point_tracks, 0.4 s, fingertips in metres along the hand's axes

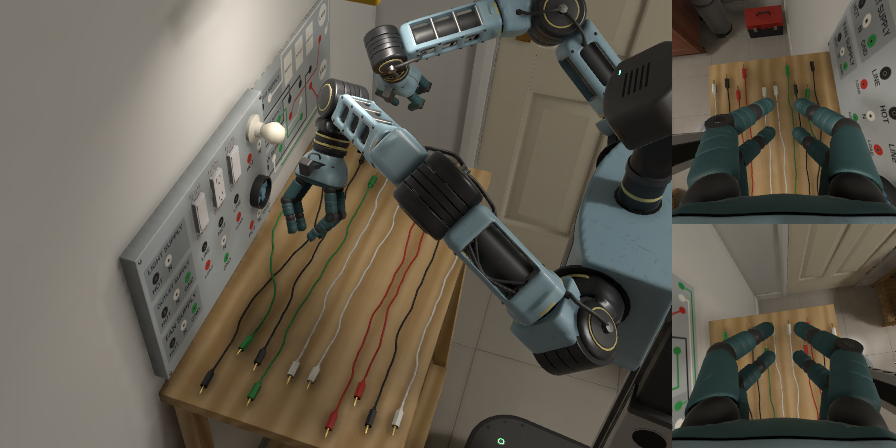R 145 -265 1536, 26 21 94, 89 34 -32, 19, tips 19 -18 131, 19 18 131, -19 18 131, -19 -18 131. L -48 7 1267, -27 94 22, -89 -33 32, 20, tips 19 18 131, 19 -18 131, -19 -18 131, -19 18 131. Base. Camera 1169, 0 -70 -71
0: (394.7, 71.4, 1.423)
1: (396.7, 91.9, 1.542)
2: (414.2, 97.2, 1.530)
3 thumb: (0.019, -0.018, 0.131)
4 index: (0.019, 0.018, 0.131)
5 middle: (-0.019, 0.018, 0.131)
6 ring: (-0.019, -0.018, 0.131)
10: (325.3, 159.6, 1.241)
11: (296.3, 223.2, 1.273)
12: (316.7, 231.0, 1.260)
13 thumb: (0.019, 0.018, 0.131)
14 index: (0.019, -0.018, 0.131)
15 middle: (-0.019, -0.018, 0.131)
16 ring: (-0.019, 0.018, 0.131)
base: (0.000, 0.000, 0.000)

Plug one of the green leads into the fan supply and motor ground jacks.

0: (392.8, 93.4, 1.459)
1: (394.7, 111.7, 1.578)
2: (412.1, 117.2, 1.566)
3 thumb: (0.019, -0.019, 0.131)
10: (325.3, 182.1, 1.277)
11: (297.0, 243.4, 1.310)
12: (317.0, 251.2, 1.297)
13 thumb: (0.019, 0.018, 0.132)
